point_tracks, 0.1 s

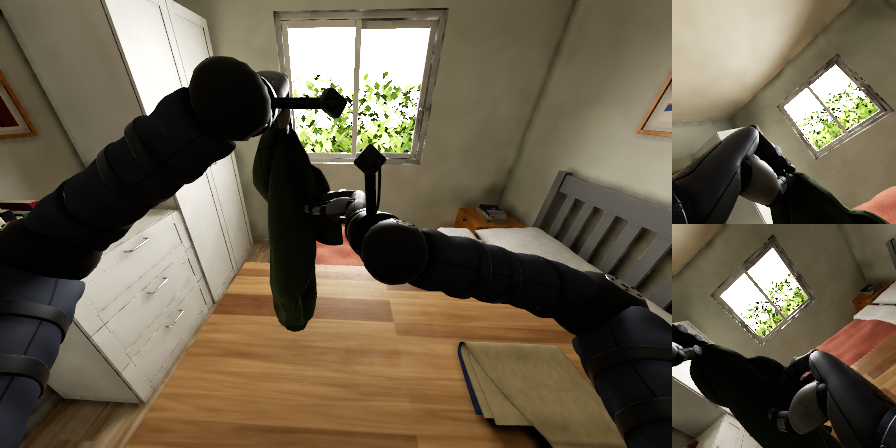R -33 -39 440, -80 -8 60, 58 -39 72, 38, tips 15 20 125, 21 73 125, 4 73 125, -12 73 122, -28 76 109. L -98 -193 433, -4 17 99, 3 99 -17, 0, tips 14 -36 122, 21 -46 124, 4 -47 126, -12 -47 122, -27 -48 110. Base. Head 3 29. Camera 671, 0 -88 -48
0: (373.2, 205.1, 0.368)
1: (308.4, 208.2, 0.419)
2: (326.9, 198.6, 0.460)
3: (0.015, 0.020, 0.125)
4: (0.021, 0.073, 0.125)
5: (0.004, 0.073, 0.125)
6: (-0.012, 0.073, 0.122)
7: (-0.028, 0.076, 0.109)
10: (268.5, 71.8, 0.315)
11: (284.3, 128.1, 0.432)
12: (284.4, 118.7, 0.435)
13: (0.014, -0.036, 0.122)
14: (0.021, -0.046, 0.124)
15: (0.004, -0.047, 0.126)
16: (-0.012, -0.047, 0.122)
17: (-0.027, -0.048, 0.110)
base: (0.000, 0.000, 0.000)
head: (0.051, 0.500)

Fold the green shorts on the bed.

0: (369.9, 201.6, 0.376)
1: (306.8, 205.1, 0.427)
2: (325.1, 195.9, 0.468)
3: (0.015, 0.020, 0.124)
4: (0.021, 0.074, 0.125)
7: (-0.028, 0.075, 0.109)
10: (268.6, 70.9, 0.314)
11: (284.4, 127.6, 0.431)
12: (284.5, 118.1, 0.434)
13: (0.020, -0.068, 0.105)
14: (0.018, -0.026, 0.113)
15: (0.005, -0.036, 0.119)
